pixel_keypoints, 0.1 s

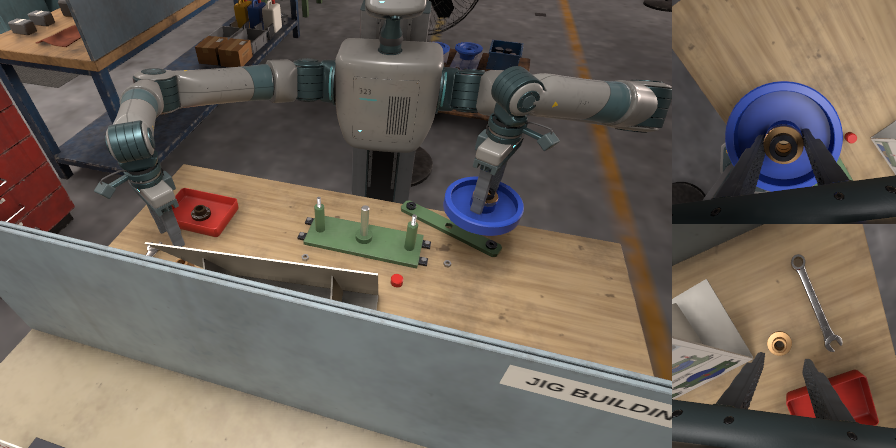R -386 25 982, 2 71 71, -69 -50 52, 59. L 329 -54 935, 1 71 70, -64 55 -54, 56. Base. Camera 813, -1 -71 -70

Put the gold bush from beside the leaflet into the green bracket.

R319471504344541503327515503 L659394498639473501652450496 B500500500
